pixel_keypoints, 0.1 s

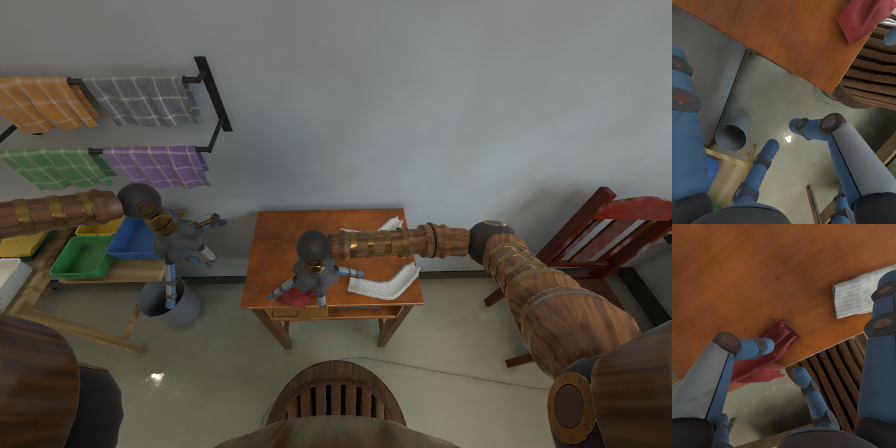R -61 203 853, -3 53 85, 28 82 -50, 47, tips 0 -33 179, 145 0 159, 0 33 179, -146 0 157. L -415 117 813, 9 60 80, 96 17 -23, 28, tips 0 24 179, 146 0 157, 0 -24 179, -144 0 160. Base. Head 0 54. Camera 861, 0 -58 -81

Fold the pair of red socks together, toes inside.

R477586479475588481480614491t500503500i501500499m500496500r500500501 L345523500374557499359553501t500500500i500500500m500500500r497500497 B500500500
